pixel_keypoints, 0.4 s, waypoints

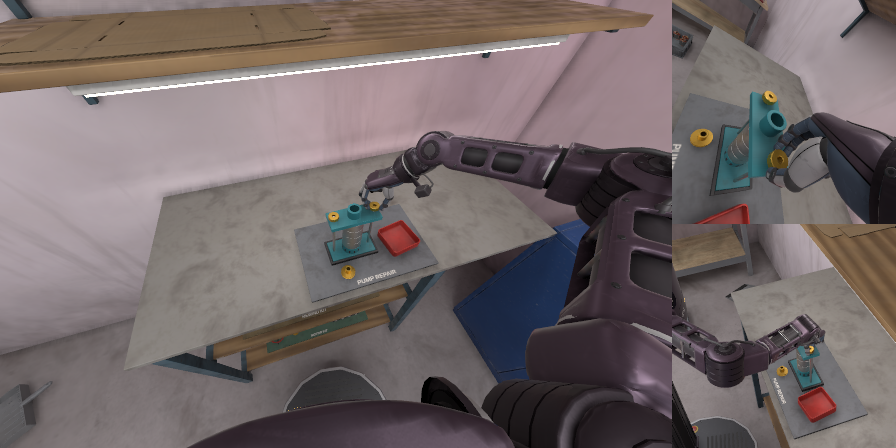R 101 -50 584, 0 62 78, -95 -23 19, 21, tips 14 21 104, 21 55 106, 6 56 105, -9 35 47, -18 35 43. Base. Head -7 52. Camera 1520, 0 -62 -78

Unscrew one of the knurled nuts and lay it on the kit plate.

R545414502545478487532462515t499496500i500503500m500504500r500500500l500500500 B500500500
